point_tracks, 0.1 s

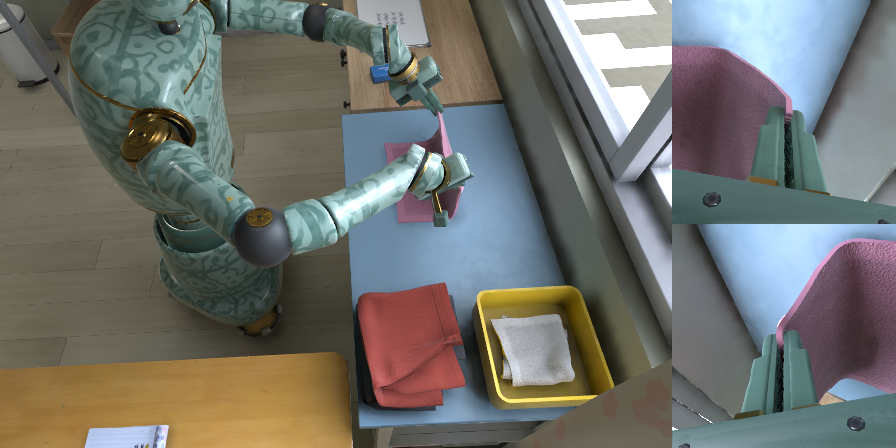R 256 -88 968, 56 2 83, -76 40 50, 3. L 239 -273 1087, 65 49 58, 76 -40 -50, 3. Base. Camera 1695, -6 -55 -83
0: (434.6, 175.1, 0.868)
1: (461.1, 178.9, 0.962)
2: (451.4, 183.8, 0.973)
10: (407.8, 73.1, 1.017)
11: (440.0, 105.1, 1.081)
12: (431.6, 110.2, 1.093)
base: (0.000, 0.000, 0.000)

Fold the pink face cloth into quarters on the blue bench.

0: (425.0, 180.8, 0.873)
1: (452.5, 182.7, 0.966)
2: (444.2, 187.3, 0.976)
10: (397.0, 78.5, 1.022)
11: (430.8, 108.6, 1.086)
12: (423.4, 113.5, 1.097)
